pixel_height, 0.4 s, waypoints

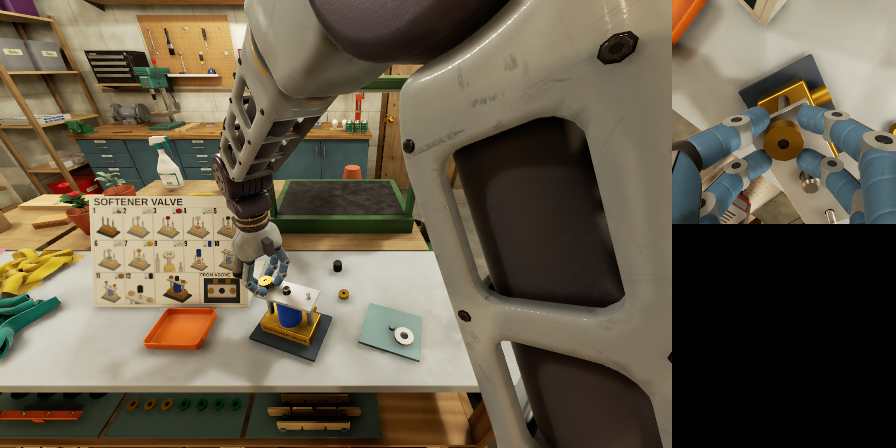R -157 398 390, -1 100 1, 70 0 71, 19, tips 18 -17 146, 18 17 147, -18 17 147, -18 -18 147. Camera 551, 0 54 84, 100 0 0

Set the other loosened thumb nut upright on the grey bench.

R264279153500537500500t500501501i500501499m500499501r500499500
